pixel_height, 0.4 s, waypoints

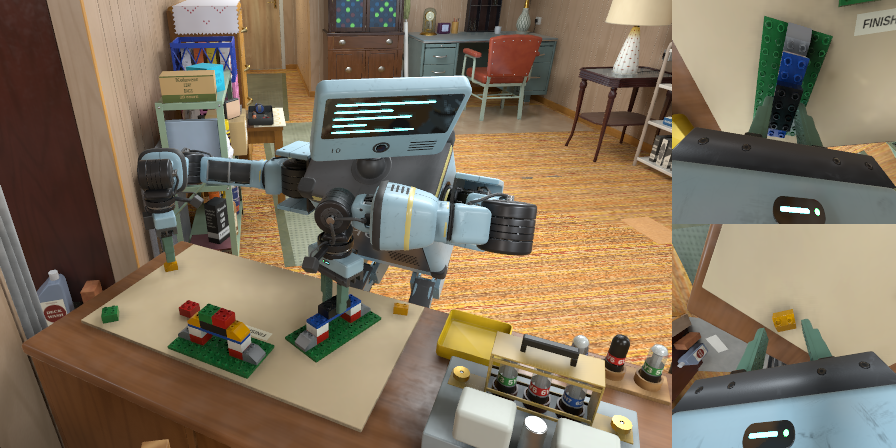R -417 626 1057, -1 100 0, 42 0 -91, 48. L -1 603 816, -1 100 -1, -70 0 72, 31. Base. Camera 682, 0 46 89, 100 0 0

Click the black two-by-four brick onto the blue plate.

R168255046500500500500 L333304072501500499471 B500500500
